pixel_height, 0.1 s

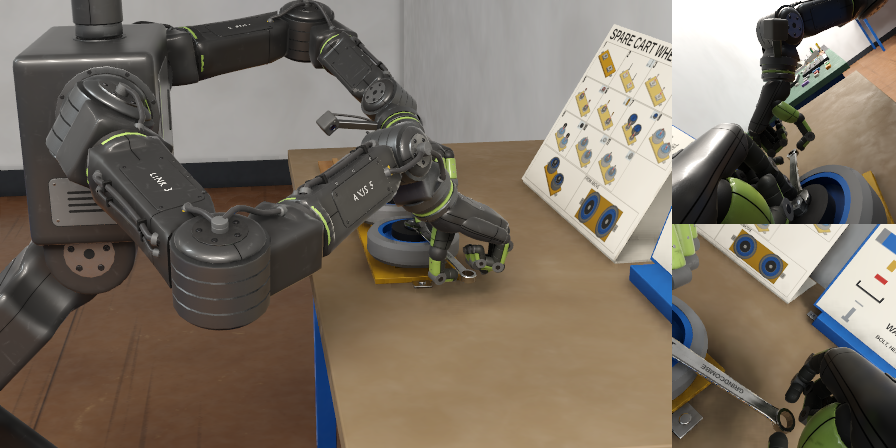R 157 486 1266, 2 99 17, 93 -8 35, 16, tips 17 25 107, 17 69 108, 6 42 70, -10 41 62, -22 40 55. L 105 447 1398, 12 87 -49, -22 50 84, 0, tips 21 -44 80, 17 -51 125, 6 -44 75, -10 -41 66, -22 -39 60. Base. Camera 508, -1 31 95, 100 2 0

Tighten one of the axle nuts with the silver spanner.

R468279023500500500501t500500500i500501500m500501503r500501502l500500502 L418219060500500500500t500500500i499497500m500500500r500500500l500500500 B500500500
